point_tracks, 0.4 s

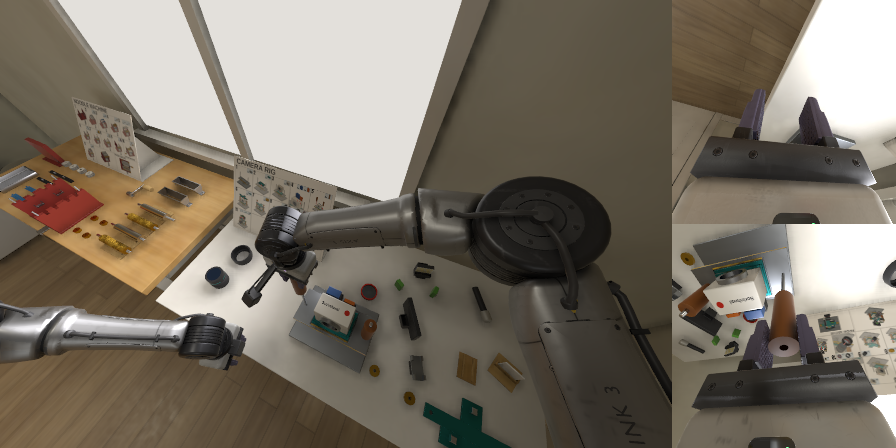R -92 121 521, 0 60 80, -91 -34 25, 31. L -277 341 608, 0 60 80, 17 -79 59, 44. Base. Camera 780, 0 -60 -80
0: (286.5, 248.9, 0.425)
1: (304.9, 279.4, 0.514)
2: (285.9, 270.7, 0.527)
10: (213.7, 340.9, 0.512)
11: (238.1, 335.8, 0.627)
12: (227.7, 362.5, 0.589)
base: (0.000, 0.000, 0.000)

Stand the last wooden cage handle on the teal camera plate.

0: (287.4, 251.7, 0.433)
1: (299.6, 278.6, 0.526)
2: (292.2, 275.2, 0.531)
10: (213.7, 341.0, 0.511)
11: (238.1, 335.9, 0.627)
12: (227.7, 362.6, 0.589)
